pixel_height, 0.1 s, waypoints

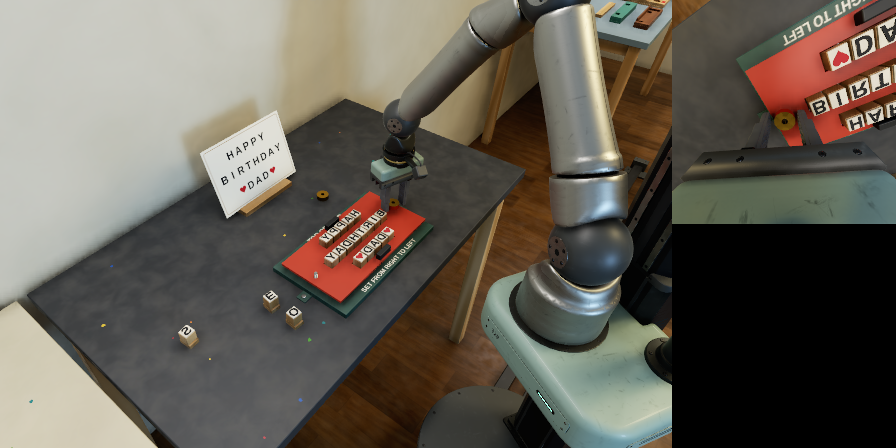R 134 750 893, 0 100 0, -87 0 -50, 38. Base. Camera 786, 0 68 74, 100 0 0

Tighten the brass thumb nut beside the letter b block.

R393201036500477500485 B500500500
